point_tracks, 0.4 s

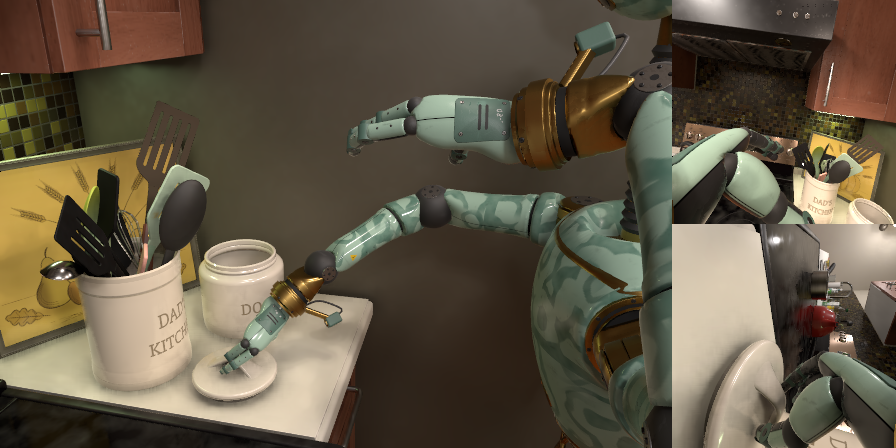R -161 216 864, -63 61 48, -36 31 -88, 27, tips 13 12 104, 13 67 105, 6 36 62. L 66 -69 492, -30 18 94, 95 13 28, 81, tips 13 10 103, 18 -89 104, 3 -89 105. Camera 548, -1 -93 -36
0: (278.2, 318.9, 0.807)
1: (241.8, 350.8, 0.885)
2: (226.2, 366.4, 0.843)
3: (0.013, 0.012, 0.104)
4: (0.013, 0.067, 0.105)
5: (0.006, 0.036, 0.062)
10: (480.9, 92.8, 0.380)
11: (456.8, 155.7, 0.506)
12: (355.5, 136.6, 0.478)
13: (0.013, 0.010, 0.103)
14: (0.018, -0.089, 0.104)
15: (0.003, -0.089, 0.105)

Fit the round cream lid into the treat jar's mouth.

0: (278.9, 318.3, 0.805)
1: (242.3, 350.3, 0.883)
2: (226.7, 365.9, 0.842)
5: (0.006, 0.037, 0.062)
10: (481.3, 92.7, 0.380)
11: (457.0, 155.8, 0.506)
12: (355.7, 136.4, 0.478)
